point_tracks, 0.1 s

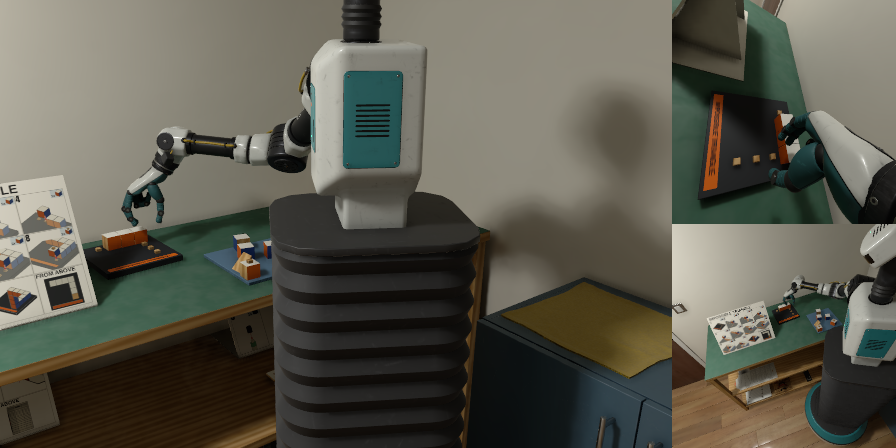R -495 -12 1721, 6 96 28, -99 9 -10, 45, tips 15 17 124, 24 77 126, 6 77 125, -10 40 66, -21 39 60. Base. Camera 639, 1 -95 -32
0: (139.2, 173.2, 1.688)
1: (158.4, 217.2, 1.724)
2: (132.8, 219.4, 1.718)
3: (0.015, 0.017, 0.124)
4: (0.024, 0.077, 0.126)
5: (0.006, 0.077, 0.125)
6: (-0.010, 0.040, 0.066)
7: (-0.021, 0.039, 0.060)
base: (0.000, 0.000, 0.000)

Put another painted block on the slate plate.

0: (150.6, 173.6, 1.690)
1: (170.3, 216.6, 1.733)
2: (144.9, 220.8, 1.711)
3: (0.015, 0.016, 0.124)
4: (0.024, 0.078, 0.126)
7: (-0.021, 0.039, 0.059)
